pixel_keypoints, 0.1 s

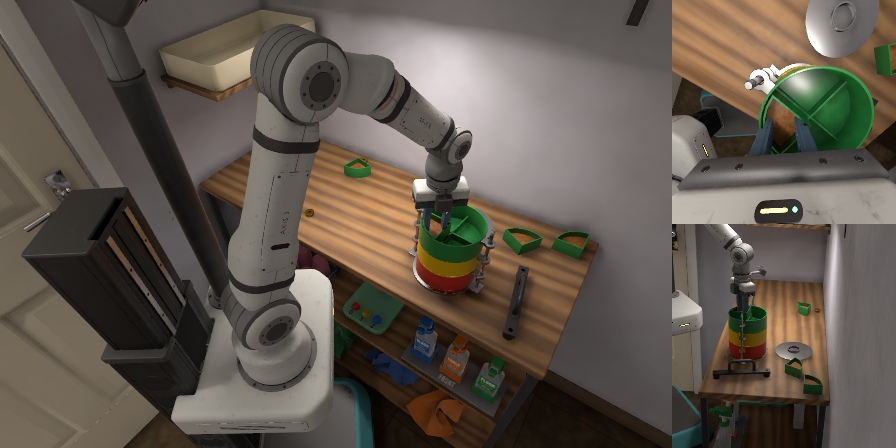R 231 1 888, 7 71 70, 100 -6 -4, 29. Base. Camera 810, -7 -71 -70

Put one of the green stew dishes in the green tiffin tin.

R604444508585504507609502507 B500500500
